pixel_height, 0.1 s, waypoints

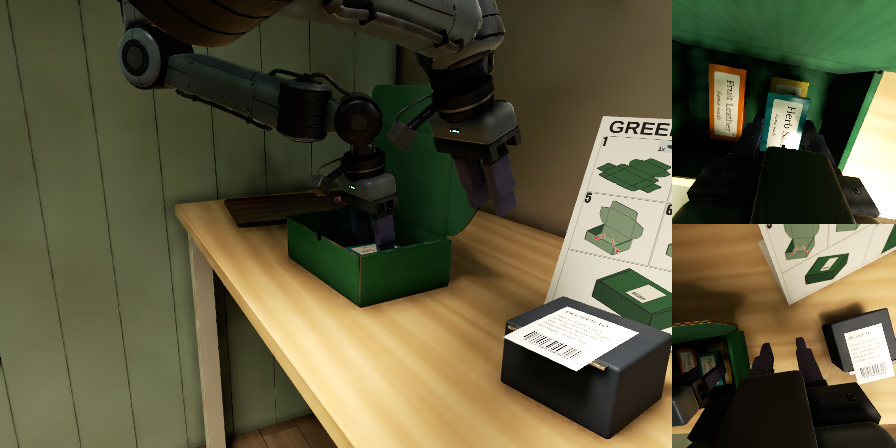R 195 148 630, 36 91 20, 49 0 -87, 34. L 62 264 790, 15 99 9, 48 1 -88, 55. Base. Camera 322, 0 28 96, 100 0 0

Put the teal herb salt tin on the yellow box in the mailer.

R490198174 L374259034500500500516 B500500500
